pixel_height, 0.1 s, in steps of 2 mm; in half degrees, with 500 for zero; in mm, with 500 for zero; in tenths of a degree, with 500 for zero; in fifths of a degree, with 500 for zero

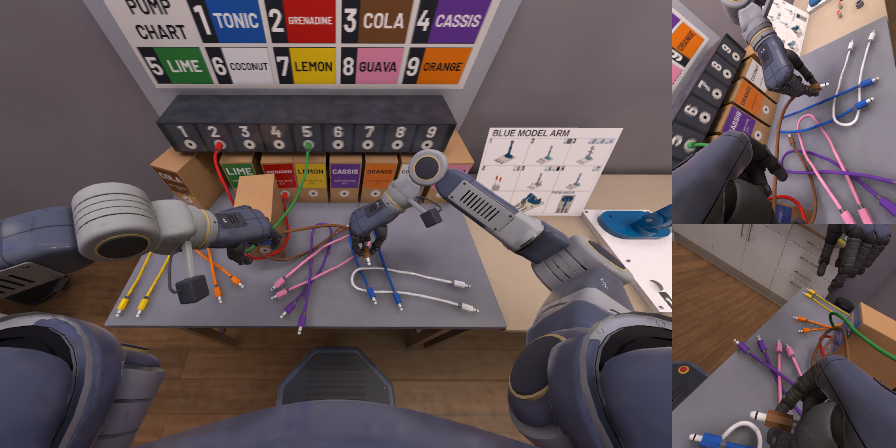R 73 496 265, 4 97 -22, -99 1 -11, 4, tips 15 33 124, 16 59 125, 7 45 63, -10 42 56, -22 41 51. L -152 415 220, -5 100 8, -80 1 -60, 26, tips 15 -18 124, 15 -75 125, 6 -44 74, -10 -41 66, -21 -39 59. Base. Head 0 55. Camera 1446, 0 82 57, 100 0 0

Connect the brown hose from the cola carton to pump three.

R362242488484529494496t504518494i503481493m500500500r500501499l501499501 L253255513513534507499t500500500i500500500m500500499r500500500l501500500 B500500500 E500500
